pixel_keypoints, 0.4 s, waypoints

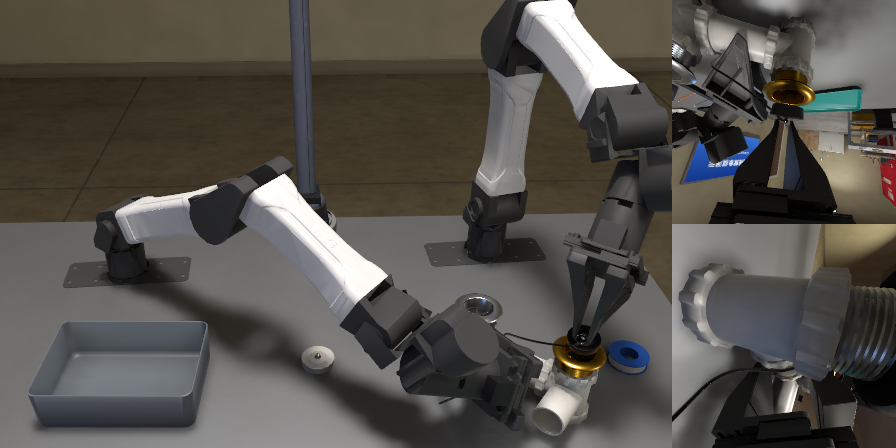R 242 185 917, 89 17 43, 27 -95 -18, 39. L 292 127 821, -41 91 -11, 82 31 -49, 14. Camera 677, 0 -85 -53

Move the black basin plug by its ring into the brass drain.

R607697500676734499688683501 L781527501755670503734659497
